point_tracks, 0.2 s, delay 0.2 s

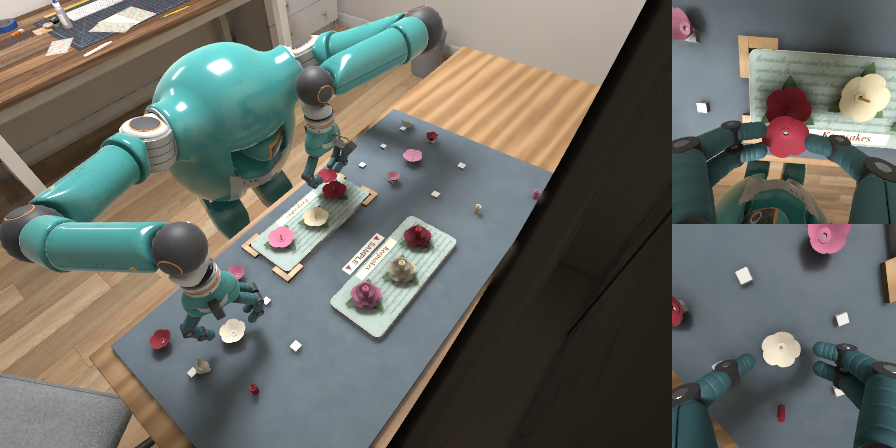R -189 179 731, 9 63 77, 86 -44 26, 60, tips 0 -39 140, 12 37 139, -12 38 139. L -19 -111 940, 9 62 78, -63 64 -44, 35, tips 0 28 130, 12 -24 130, -12 -24 131. Base. Camera 715, -7 -64 -77
0: (207.5, 289.4, 0.638)
1: (208.7, 334.1, 0.721)
2: (249.9, 312.0, 0.741)
3: (0.000, -0.039, 0.140)
4: (0.012, 0.037, 0.139)
5: (-0.012, 0.038, 0.139)
10: (320.8, 133.9, 0.846)
11: (319.1, 182.0, 0.928)
12: (334.3, 167.9, 0.952)
13: (0.000, 0.028, 0.130)
14: (0.012, -0.024, 0.130)
15: (-0.012, -0.024, 0.131)
base: (0.000, 0.000, 0.000)

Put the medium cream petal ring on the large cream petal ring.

0: (207.9, 290.0, 0.640)
1: (209.1, 334.5, 0.722)
2: (250.0, 312.4, 0.743)
3: (0.000, -0.038, 0.135)
4: (0.012, 0.036, 0.135)
5: (-0.012, 0.036, 0.135)
10: (321.0, 133.7, 0.847)
11: (319.8, 181.6, 0.929)
12: (334.0, 168.3, 0.952)
13: (0.000, 0.026, 0.130)
14: (0.012, -0.022, 0.130)
15: (-0.012, -0.022, 0.130)
